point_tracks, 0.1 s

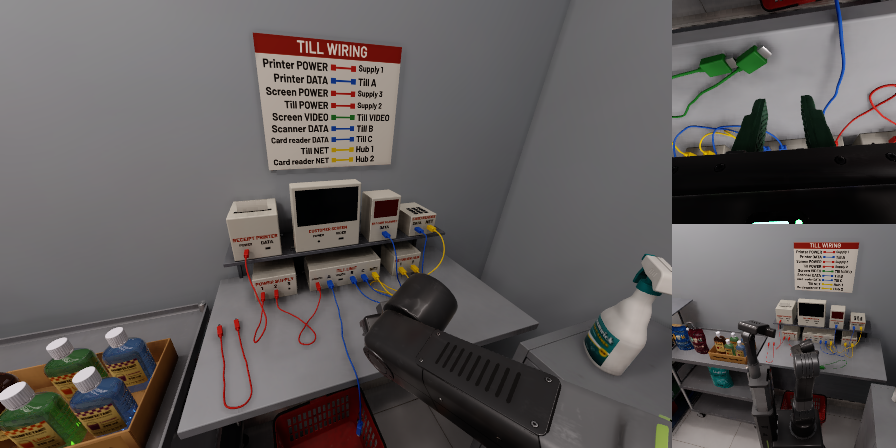R 96 249 497, -11 59 80, -98 10 -20, 32. Base. Head 60 24. Camera 1426, 0 -91 -41
0: (396.0, 323.0, 0.401)
1: (389.2, 333.2, 0.502)
2: (367.3, 337.7, 0.492)
base: (0.000, 0.000, 0.000)
head: (1.041, 0.419)

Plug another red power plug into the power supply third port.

0: (380.4, 349.4, 0.378)
1: (376.3, 354.7, 0.479)
2: (353.0, 359.9, 0.468)
head: (1.038, 0.420)
